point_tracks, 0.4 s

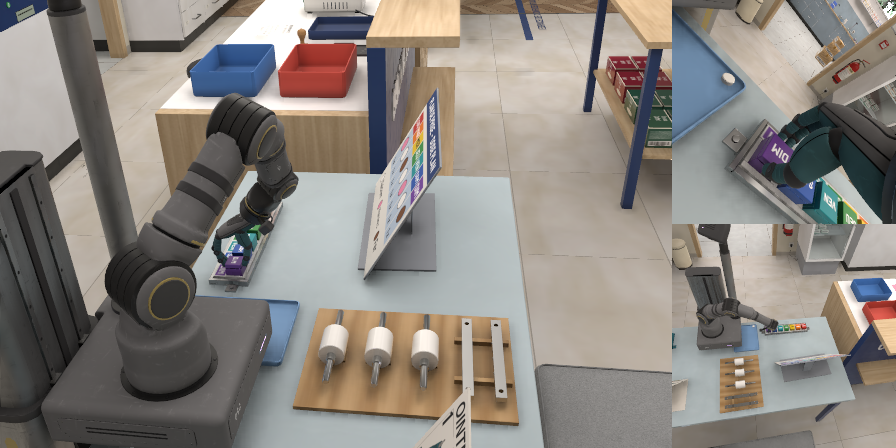R -211 77 1447, 4 86 51, -99 -5 16, 28, tips 13 19 104, 18 60 105, 3 60 105. Base. Camera 1682, -5 -86 -51
0: (226.6, 210.0, 1.385)
1: (244.9, 260.6, 1.443)
2: (222.7, 259.4, 1.451)
3: (0.013, 0.019, 0.104)
4: (0.018, 0.060, 0.105)
5: (0.003, 0.060, 0.105)
base: (0.000, 0.000, 0.000)

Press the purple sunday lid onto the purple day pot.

0: (227.4, 215.4, 1.392)
1: (242.2, 265.4, 1.450)
2: (226.9, 264.5, 1.456)
3: (0.016, 0.048, 0.094)
4: (0.017, 0.040, 0.099)
5: (0.004, 0.050, 0.102)
